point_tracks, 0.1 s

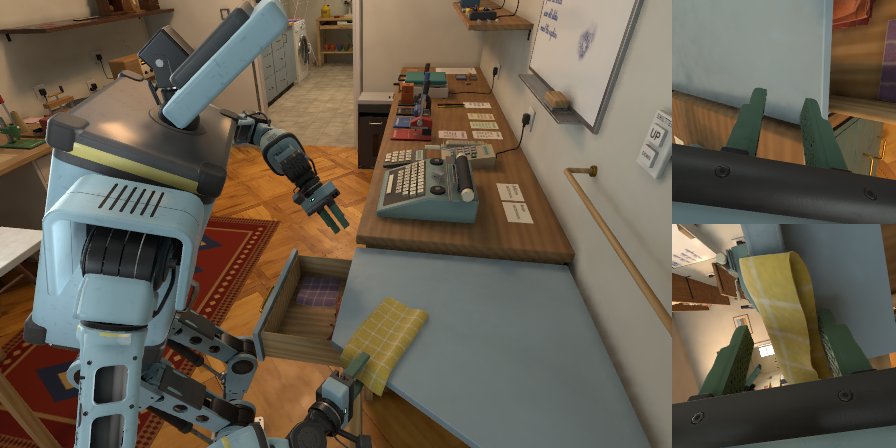R 58 316 843, 56 -39 73, -1 88 48, 56. L 12 7 1092, 60 80 10, -61 37 70, 30. Base. Camera 1459, -4 -84 -55
0: (330.4, 409.1, 0.756)
1: (362.5, 355.7, 0.825)
2: (361.1, 380.1, 0.862)
10: (313.5, 191.1, 1.081)
11: (333.8, 228.6, 1.110)
12: (344.8, 222.0, 1.074)
base: (0.000, 0.000, 0.000)

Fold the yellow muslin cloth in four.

0: (328.9, 409.6, 0.749)
1: (361.2, 359.0, 0.823)
2: (360.3, 377.1, 0.850)
10: (313.5, 191.0, 1.081)
11: (333.8, 228.4, 1.110)
12: (344.8, 221.8, 1.074)
